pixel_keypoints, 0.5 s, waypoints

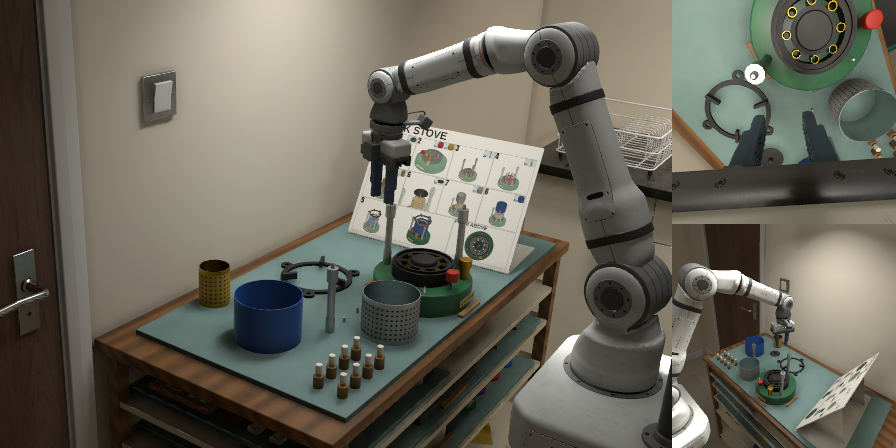R 94 -61 1755, -5 93 37, 53 34 -78, 36. Base. Camera 815, 5 -93 -36

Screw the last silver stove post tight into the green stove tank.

R530393463512479452541481476
